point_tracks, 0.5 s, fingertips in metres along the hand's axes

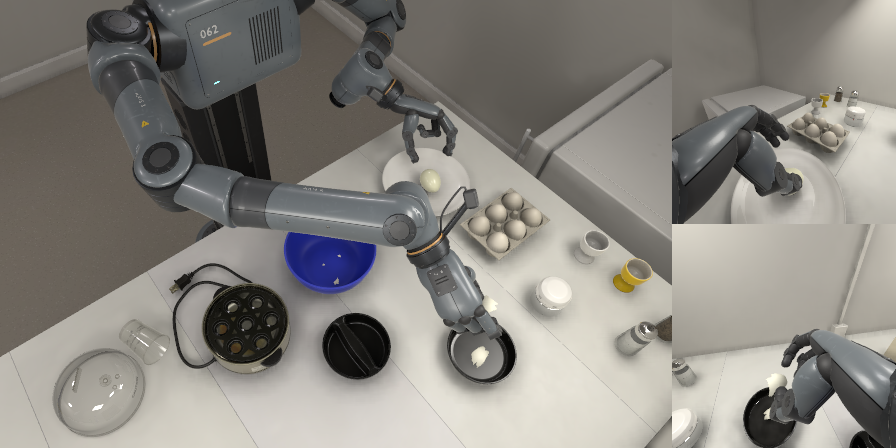R 235 141 778, 58 46 68, 10 78 -61, 17, tips 18 23 108, 26 69 109, 6 44 75, -13 40 66. L 203 -153 1048, 23 92 33, -97 23 4, 54, tips 17 -11 124, 27 -82 125, 6 -81 124, -13 -40 67. Camera 898, 1 -55 -83
0: (452.2, 283.7, 0.697)
1: (480.4, 301.5, 0.789)
2: (487.1, 322.5, 0.767)
3 thumb: (0.018, 0.023, 0.108)
4 index: (0.026, 0.069, 0.109)
5 middle: (0.006, 0.044, 0.075)
6 ring: (-0.013, 0.040, 0.066)
10: (420.6, 94.8, 1.009)
11: (413.1, 155.2, 1.050)
12: (447.0, 147.2, 1.047)
13 thumb: (0.017, -0.011, 0.124)
14 index: (0.027, -0.082, 0.125)
15 middle: (0.006, -0.081, 0.124)
16 ring: (-0.013, -0.040, 0.067)

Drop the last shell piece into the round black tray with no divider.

0: (451.7, 281.3, 0.690)
1: (480.1, 299.4, 0.783)
2: (486.8, 320.5, 0.760)
3 thumb: (0.017, 0.023, 0.107)
4 index: (0.026, 0.068, 0.109)
5 middle: (0.006, 0.044, 0.074)
10: (420.7, 92.8, 1.006)
11: (413.8, 153.5, 1.047)
12: (447.9, 145.1, 1.044)
15 middle: (0.006, -0.082, 0.124)
16 ring: (-0.013, -0.040, 0.066)
